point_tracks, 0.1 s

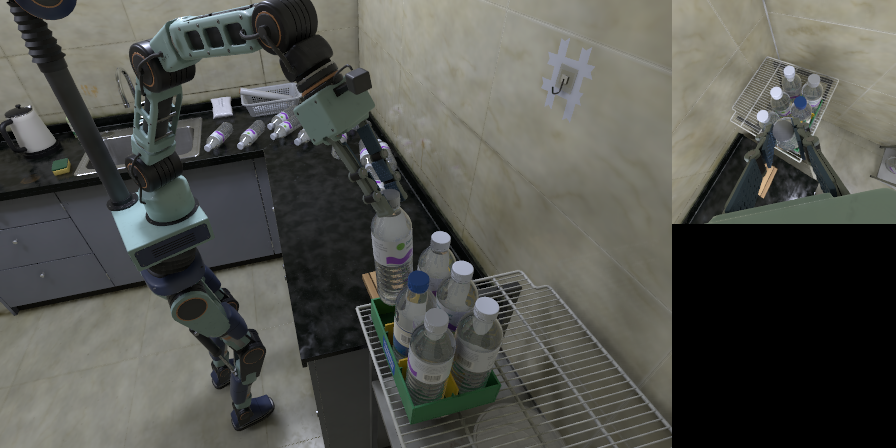R 78 -42 601, 52 81 27, -58 57 -59, 30. Base. Camera 941, -6 -76 -65
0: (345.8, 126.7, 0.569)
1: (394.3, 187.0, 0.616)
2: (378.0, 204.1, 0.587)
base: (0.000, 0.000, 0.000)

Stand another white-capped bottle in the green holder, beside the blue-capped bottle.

0: (355.0, 132.8, 0.565)
1: (399.4, 194.7, 0.614)
2: (384.7, 210.6, 0.587)
